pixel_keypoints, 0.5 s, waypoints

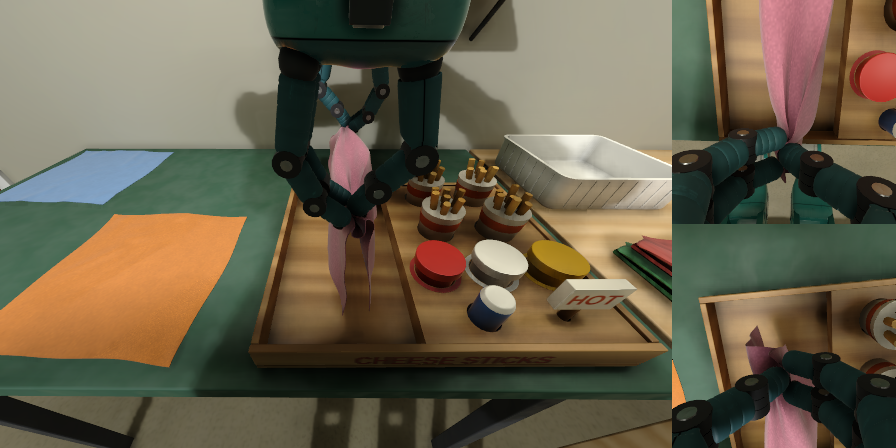R 20 -147 331, 1 77 64, 100 1 -4, 0, tips 0 -5 143, 12 7 145, -12 6 145. L 11 -17 177, -1 76 64, 100 3 -2, 0, tips 0 5 142, 12 -6 144, -12 -8 145. Base. Head 0 40. Camera 273, 0 -76 -64

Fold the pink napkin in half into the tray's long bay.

R522180515511350512525350512t500510495i500491496m500491496 L544158551535478530510478529t500490495i500507497m500508497 B500500500 E500500
